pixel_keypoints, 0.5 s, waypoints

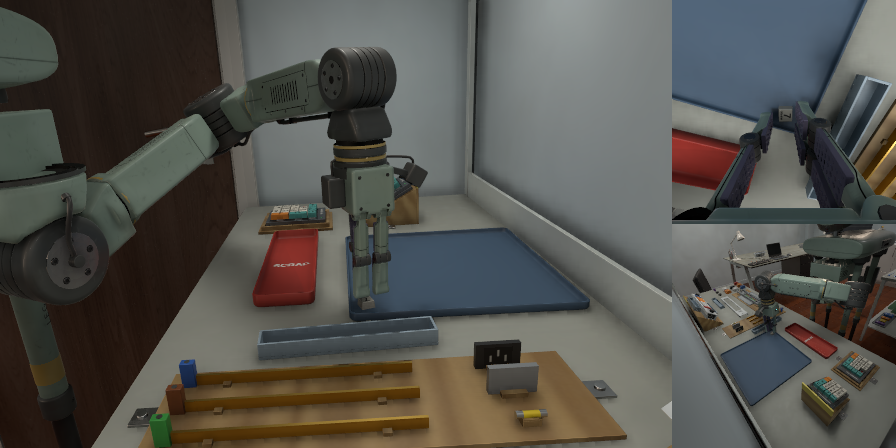R 38 68 611, 6 96 29, 30 26 -92, 25. Base. Camera 288, -6 -96 -29

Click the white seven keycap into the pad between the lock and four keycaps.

R523438498521565498535584498
